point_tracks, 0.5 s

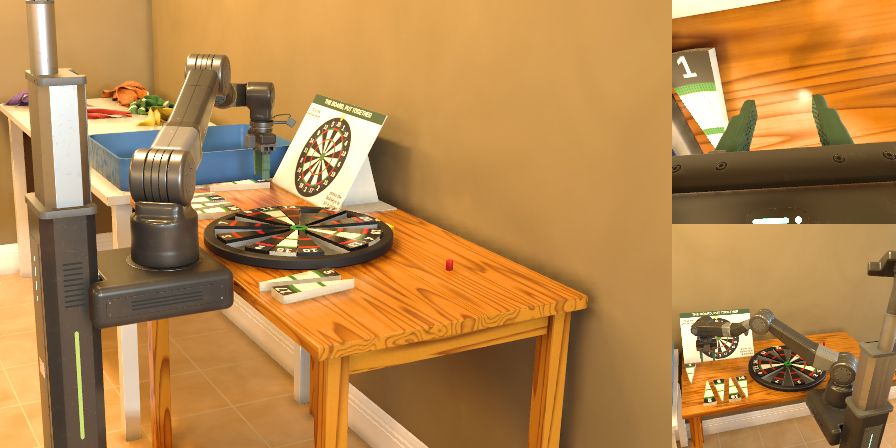R -213 -147 2790, -1 96 27, 42 25 -87, 54. Base. Camera 700, 2 -96 -28
0: (260.7, 130.6, 2.757)
1: (256.5, 169.3, 2.822)
2: (265.5, 174.5, 2.757)
base: (0.000, 0.000, 0.000)

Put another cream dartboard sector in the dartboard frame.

0: (260.1, 132.1, 2.768)
1: (255.3, 170.5, 2.833)
2: (265.5, 175.8, 2.770)
